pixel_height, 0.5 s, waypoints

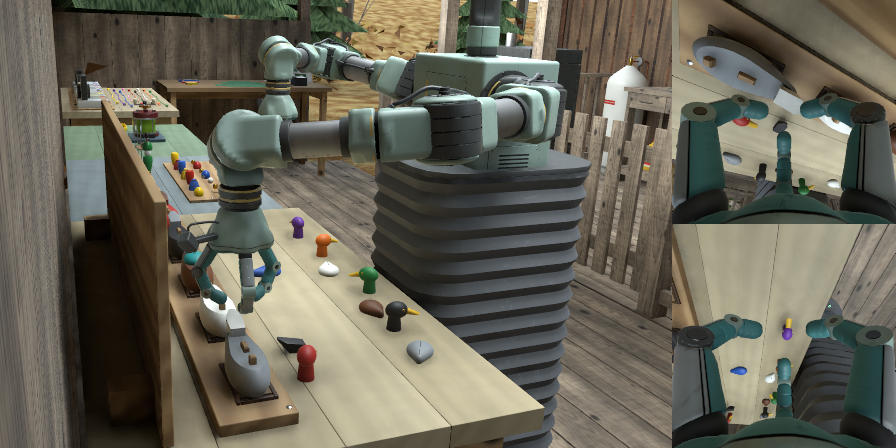R -132 323 1683, 1 100 -1, 100 -1 5, 54, tips 0 -34 135, 30 17 136, -30 18 137. L -125 402 938, 0 100 0, -98 0 21, 39, tips 0 28 133, 23 -14 132, -24 -14 133. Base. Camera 507, 1 28 96, 100 -4 0

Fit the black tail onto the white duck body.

R277155184500500500501t500500500i500501500m500500500 L293320052500556499501t500500500i500500500m500500500 B500500500
